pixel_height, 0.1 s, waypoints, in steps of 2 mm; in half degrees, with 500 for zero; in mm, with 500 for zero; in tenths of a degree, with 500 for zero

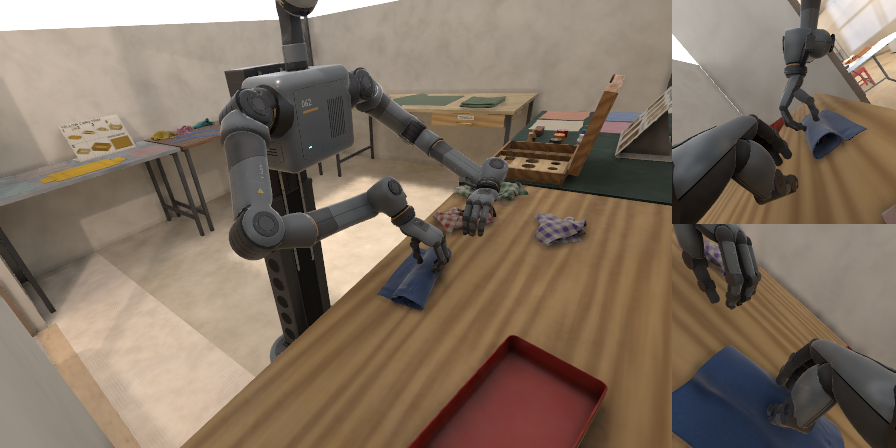R 194 534 739, 4 100 -1, 85 -4 -52, 28, tips 18 20 123, 25 62 123, 6 66 124, -14 68 121. L 336 516 846, -27 86 -43, 46 50 73, 23, tips 17 -27 123, 25 -66 125, 6 -66 124, -14 -66 121. Base. Camera 1379, -5 47 88, 99 11 0

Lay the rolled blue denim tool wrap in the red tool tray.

R430255432496501493483t500509499i499492499m500491499r500499500 L469229432501499500501t500500500i500500500m500499500r500500500 B500500500
